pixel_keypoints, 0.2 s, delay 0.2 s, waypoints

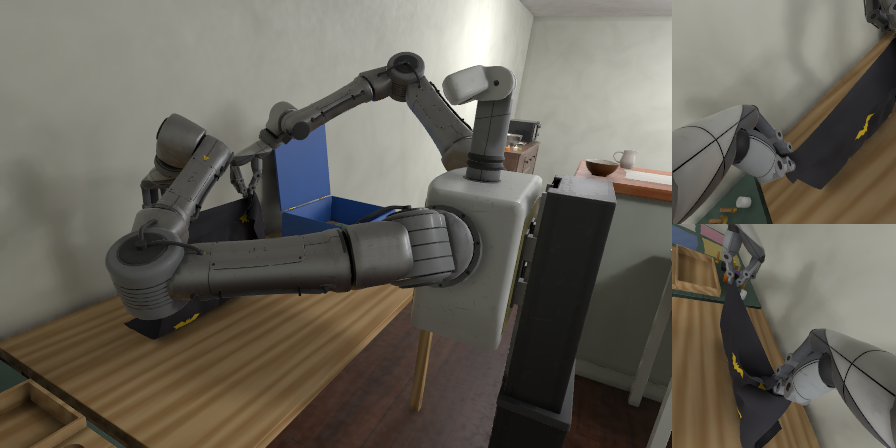R -250 -89 1250, -5 95 32, -98 2 -21, 0, tips 17 43 134, 26 54 136, 5 53 135, -11 52 132. L -386 -4 1022, -6 96 29, 73 24 -64, 0, tips 17 -41 134, 26 -52 135, 5 -51 135, -11 -51 132. Base. Camera 1426, 7 -95 -31

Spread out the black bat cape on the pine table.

R420410494424473494417474494t506543475i491474486m500488493r500500500 L339447492345525492339522492t506456476i492524487m500513492r500499499 B500499500
